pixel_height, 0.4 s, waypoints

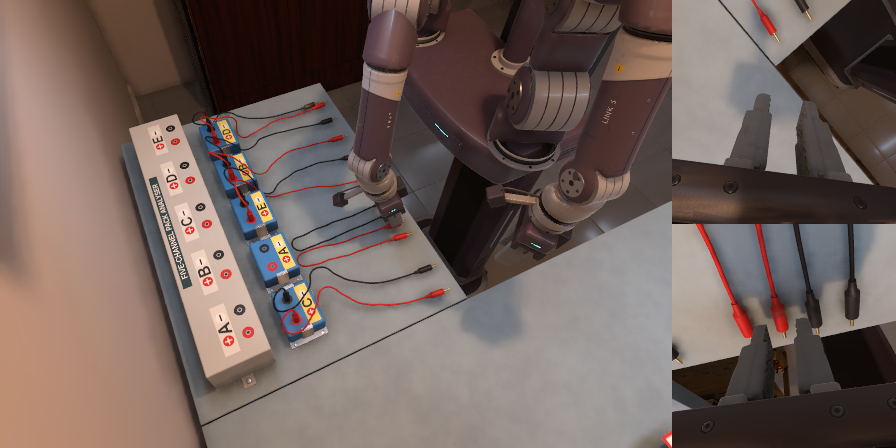R 133 826 558, 30 95 11, -34 0 94, 22. L 302 671 381, -16 98 8, 42 0 91, 25. Base. Camera 870, 0 84 54, 100 0 0

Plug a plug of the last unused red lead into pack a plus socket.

R391221021510501470500 L506249199500500500500 B500500500
